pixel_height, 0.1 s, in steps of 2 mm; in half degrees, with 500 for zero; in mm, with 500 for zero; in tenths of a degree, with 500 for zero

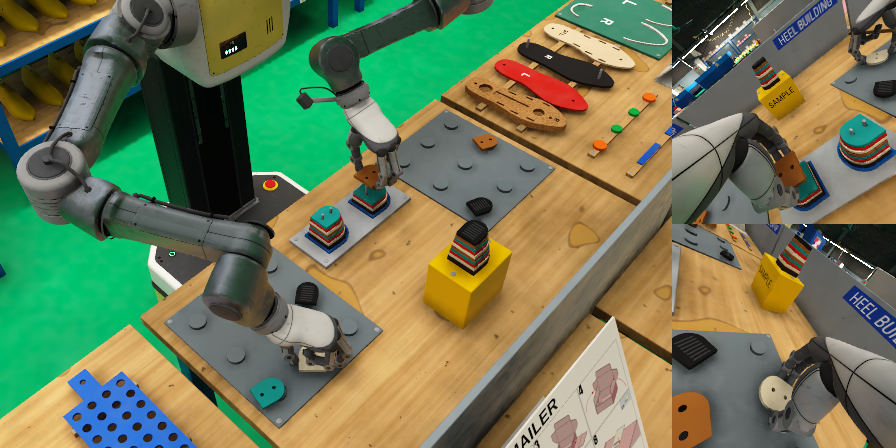R -35 1013 628, 0 100 0, 100 0 -1, 44, tips 13 19 134, 26 80 136, 7 79 136, -11 44 71. L 68 944 992, 0 100 0, -73 0 68, 44, tips 13 -19 134, 26 -78 135, 7 -79 135, -11 -46 60. Base. Camera 1837, 0 74 67, 100 0 0

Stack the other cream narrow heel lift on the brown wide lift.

R313356412500500500485t500508498i499497499m500497498r500500499 L370174445500500500485t499479496i499510498m500512496r500500500 B500500500
